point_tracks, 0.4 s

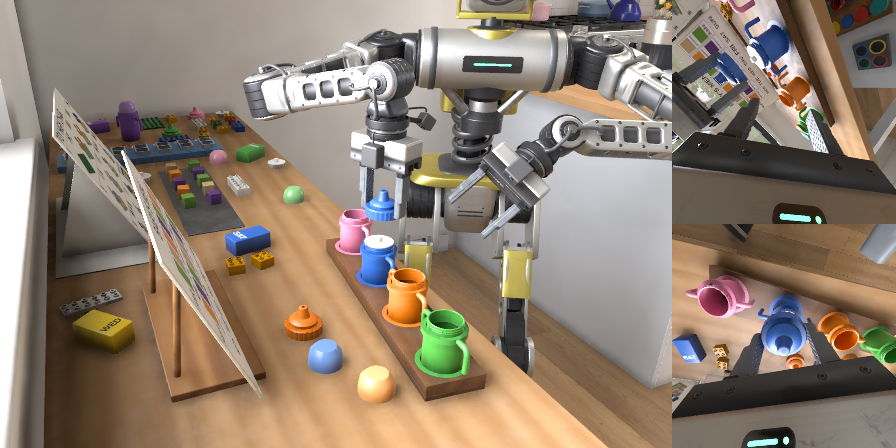R 79 -31 998, -1 91 41, 74 28 -61, 59. L 223 -16 978, -76 63 -12, 64 73 -22, 67. Base. Camera 543, 1 -91 -42
0: (385.7, 135.0, 0.949)
1: (364.1, 198.4, 1.022)
2: (401.2, 210.7, 0.974)
10: (522.9, 167.9, 0.992)
11: (488.4, 232.7, 0.969)
12: (452.0, 194.2, 0.987)
base: (0.000, 0.000, 0.000)

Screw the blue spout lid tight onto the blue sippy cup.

0: (385.2, 134.6, 0.948)
1: (365.8, 198.8, 1.019)
2: (399.3, 209.6, 0.976)
10: (493.8, 185.0, 1.031)
11: (454.1, 236.8, 0.984)
12: (423.1, 206.3, 1.038)
